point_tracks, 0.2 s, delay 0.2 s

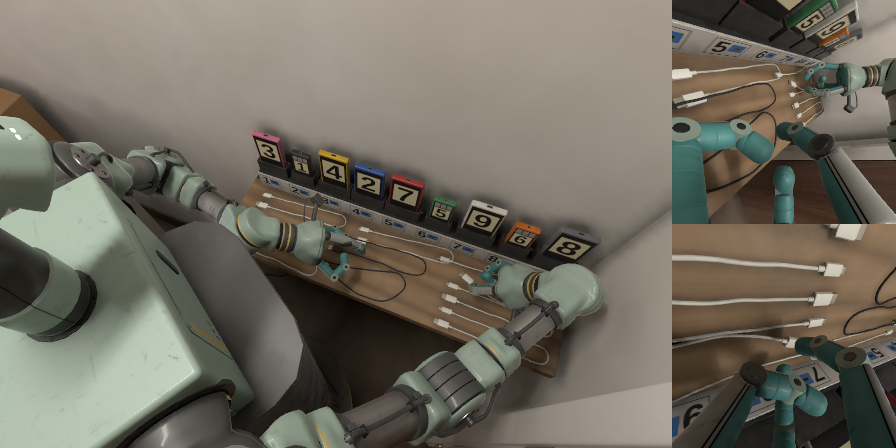R 329 136 895, -29 11 95, -62 -78 -10, 31, tips 0 28 103, 18 11 147, -18 10 147. L 51 57 879, 93 18 31, 36 -45 -82, 10, tips 0 -1 147, 16 -9 109, -17 -10 108. Base. Camera 1705, -5 -48 -88
0: (522.3, 286.4, 0.781)
1: (489.5, 293.0, 0.897)
2: (476.2, 275.6, 0.893)
3: (0.000, 0.028, 0.103)
4: (0.018, 0.011, 0.147)
5: (-0.018, 0.010, 0.147)
10: (305.8, 240.0, 0.842)
11: (361.1, 246.5, 0.867)
12: (355.5, 251.9, 0.891)
13: (0.000, -0.001, 0.147)
14: (0.016, -0.009, 0.109)
15: (-0.017, -0.010, 0.108)
base: (0.000, 0.000, 0.000)

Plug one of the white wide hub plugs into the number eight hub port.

0: (521.3, 284.0, 0.783)
1: (488.6, 291.0, 0.900)
2: (475.1, 273.6, 0.895)
3: (0.000, 0.028, 0.102)
10: (304.7, 239.3, 0.843)
11: (360.0, 245.7, 0.868)
12: (354.5, 251.1, 0.892)
13: (0.000, 0.000, 0.146)
14: (0.016, -0.010, 0.109)
base: (0.000, -0.001, -0.004)
